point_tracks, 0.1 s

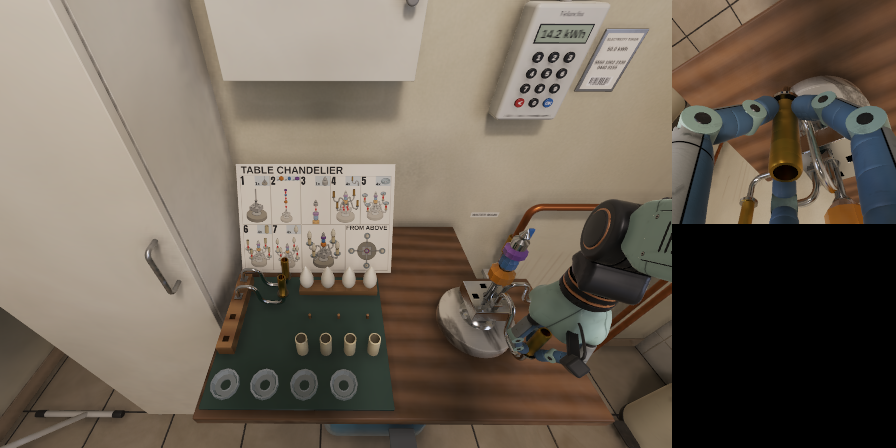R 330 205 473, 1 75 66, -52 -56 65, 13, tips 0 -13 146, 13 8 145, -13 8 146. Base. Head 0 41. Camera 636, 0 -75 -66
0: (571.1, 305.1, 0.394)
1: (542.2, 354.0, 0.462)
2: (523.3, 337.6, 0.483)
3: (0.000, -0.013, 0.146)
4: (0.013, 0.008, 0.145)
5: (-0.013, 0.008, 0.146)
base: (0.000, 0.000, 0.000)
head: (0.000, 0.716)

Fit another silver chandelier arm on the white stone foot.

0: (570.8, 306.3, 0.395)
1: (538.2, 351.7, 0.467)
2: (526.6, 341.6, 0.480)
3: (0.000, 0.005, 0.135)
4: (-0.011, -0.005, 0.129)
5: (0.012, -0.007, 0.127)
